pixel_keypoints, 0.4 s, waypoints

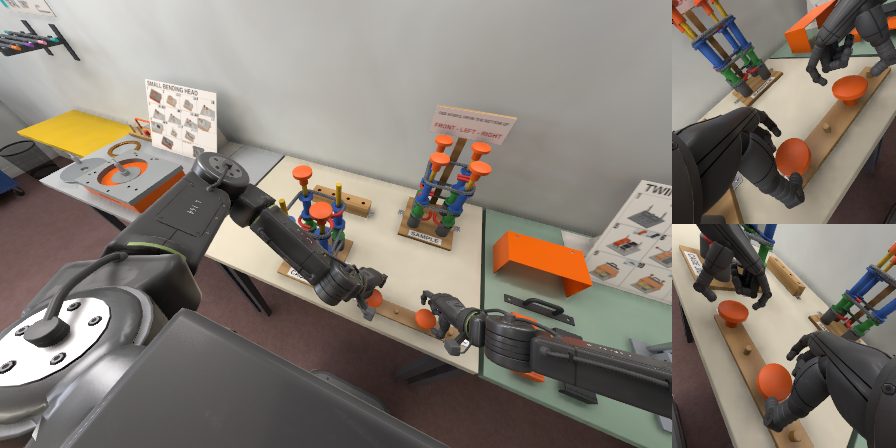R 231 233 564, -19 64 75, -13 -77 62, 37, tips 13 5 95, 13 74 96, 5 36 62, -8 34 55, -18 33 50. L 100 192 600, 14 72 68, -69 57 -46, 37, tips 13 -5 95, 13 -74 96, 5 -36 62, -8 -34 55, -18 -32 50. Base. Camera 642, 0 -63 -78

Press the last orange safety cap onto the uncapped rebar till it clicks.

R613615534591661525582623531i500500500m500500500r500500500l500500500 L534573531528623524542598529t500500500m500500500r500500500l500500500 B500500500
